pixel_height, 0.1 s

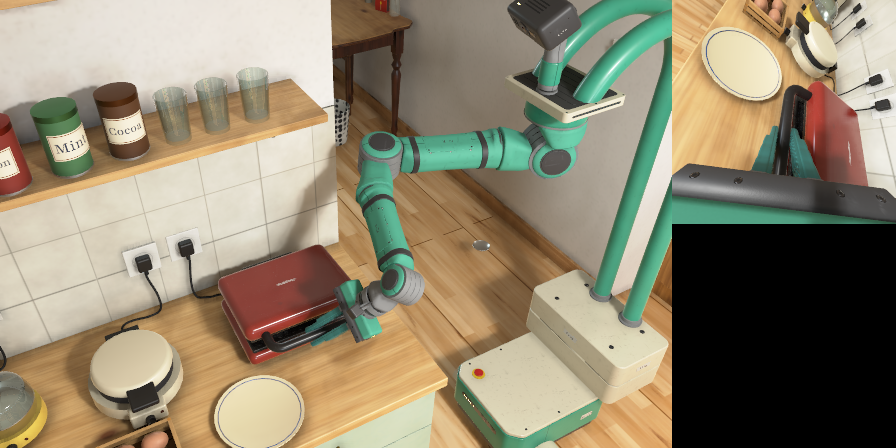R -80 1125 1000, -71 70 13, -39 -53 75, 22. Camera 1225, -2 62 78, 100 3 0

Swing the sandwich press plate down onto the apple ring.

R314336093499500499497
